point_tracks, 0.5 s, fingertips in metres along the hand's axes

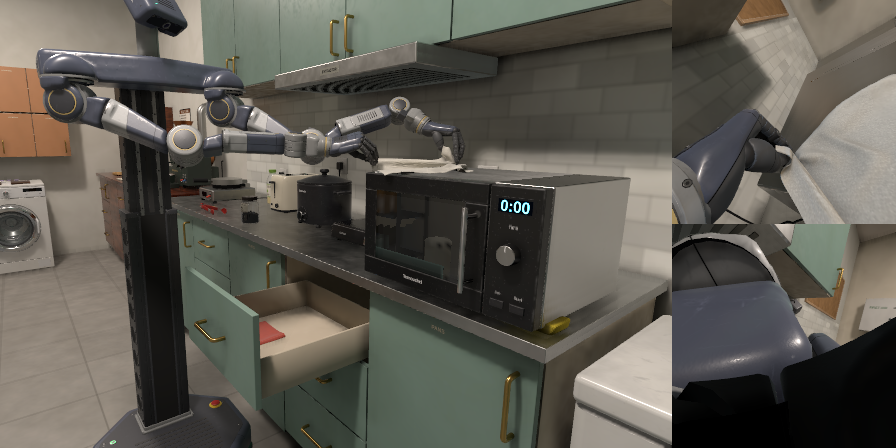R 110 -197 1287, 73 53 42, 68 -61 -42, 0, tips 13 42 125, 22 50 126, 4 51 127, -13 47 121, -27 49 109. L 357 -195 1278, 32 95 -4, -85 31 44, 0, tips 15 -40 125, 18 -51 126, 4 -49 126, -12 -47 122, -28 -49 109. Camera 1271, 0 -98 -19
0: (342.6, 133.0, 1.237)
1: (369.1, 159.9, 1.291)
2: (373.8, 155.5, 1.283)
3 thumb: (0.013, 0.042, 0.125)
4 index: (0.022, 0.050, 0.126)
5 middle: (0.004, 0.051, 0.127)
6 ring: (-0.013, 0.047, 0.121)
7 little: (-0.027, 0.049, 0.109)
10: (440.5, 120.6, 1.283)
11: (450.6, 159.2, 1.283)
12: (457.0, 156.7, 1.274)
13 thumb: (0.015, -0.040, 0.125)
14 index: (0.018, -0.051, 0.126)
15 middle: (0.004, -0.049, 0.126)
16 ring: (-0.012, -0.047, 0.122)
17 little: (-0.028, -0.049, 0.109)

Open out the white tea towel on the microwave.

0: (345.6, 123.5, 1.216)
1: (368.6, 154.6, 1.272)
2: (374.0, 150.9, 1.263)
3 thumb: (0.018, 0.065, 0.115)
4 index: (0.020, 0.039, 0.121)
5 middle: (0.005, 0.042, 0.123)
6 ring: (-0.012, 0.048, 0.122)
10: (440.5, 116.7, 1.265)
11: (451.7, 155.6, 1.266)
12: (458.2, 152.9, 1.257)
13 thumb: (0.017, -0.064, 0.115)
14 index: (0.019, -0.037, 0.120)
15 middle: (0.005, -0.043, 0.123)
16 ring: (-0.012, -0.048, 0.122)
